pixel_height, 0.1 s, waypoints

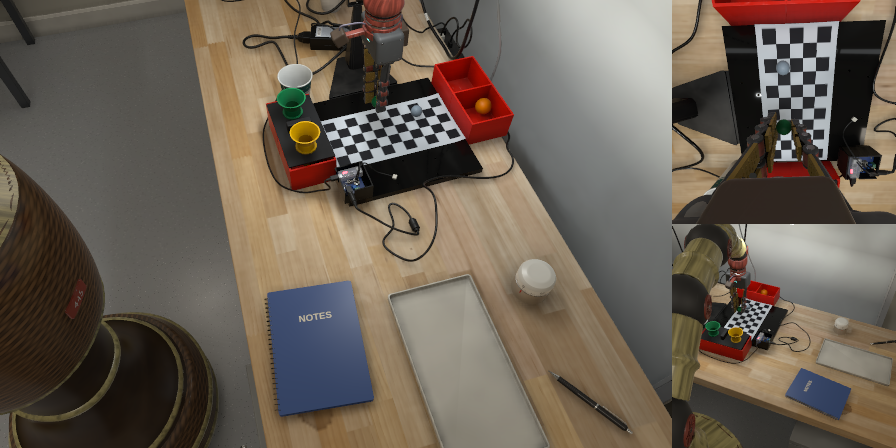R 78 747 802, 1 100 1, 31 0 -95, 22. Base. Camera 836, -1 83 55, 100 1 0

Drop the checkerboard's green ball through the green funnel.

R344085128499500501494 B501500500
